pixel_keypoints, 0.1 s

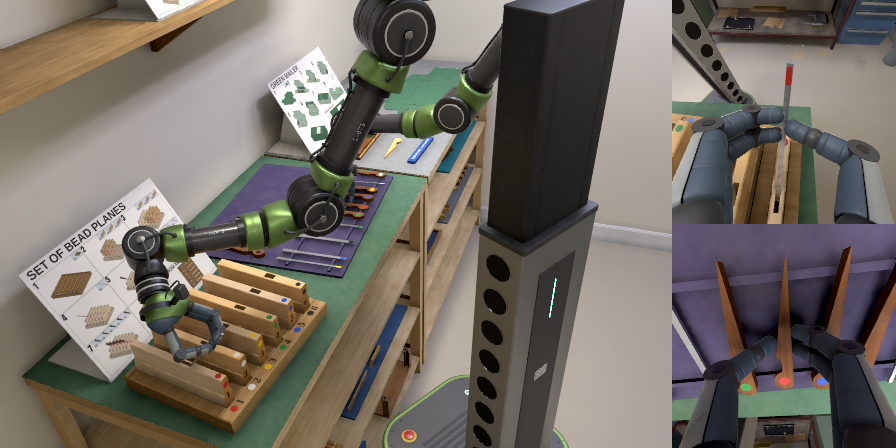R 28 -66 1797, 9 81 58, 32 -57 75, 15, tips 0 -16 146, 12 16 147, -12 16 147. L -225 233 1102, 77 63 8, -41 58 -71, 0, tips 0 9 127, 12 -8 131, -12 -8 131. Base. Camera 972, -8 -83 -55

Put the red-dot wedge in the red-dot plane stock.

R505415500507469503509464497t500504500i500497500m500497500 L324633519370698519376686519t500494497i500506496m500505498 B500500500
